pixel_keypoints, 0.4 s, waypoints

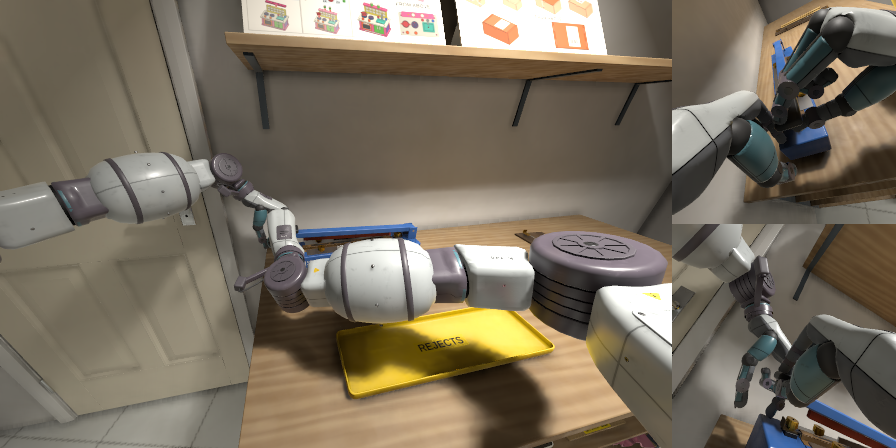R -165 15 651, -24 6 97, -3 -100 5, 4, tips 21 38 153, 25 70 153, 9 55 79. L -188 54 708, 4 95 32, -92 16 -36, 23, tips 21 -28 153, 22 -87 155, 9 -55 93. Base. Head 14 26. Camera 448, 0 -90 -44

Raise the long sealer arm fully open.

R442501502443510501443502501t506544480i508464480m500500500 L436472506432529502449525507t500500500i499495501m500500500 B500500500
